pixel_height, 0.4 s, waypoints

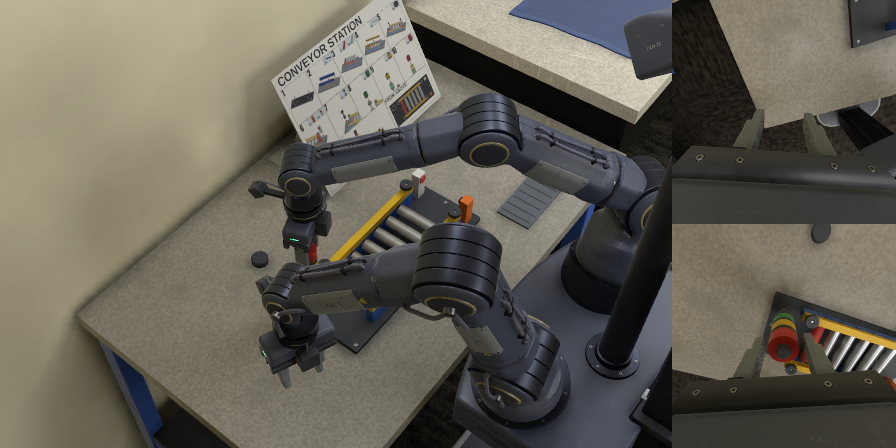R -93 1260 971, 0 100 0, 28 0 96, 48. L -96 1231 703, 0 100 0, 88 0 48, 48. Base. Camera 1447, -3 77 64, 100 3 0

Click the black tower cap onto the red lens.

R326219243500500500500 L287326215500500500506 B500500500
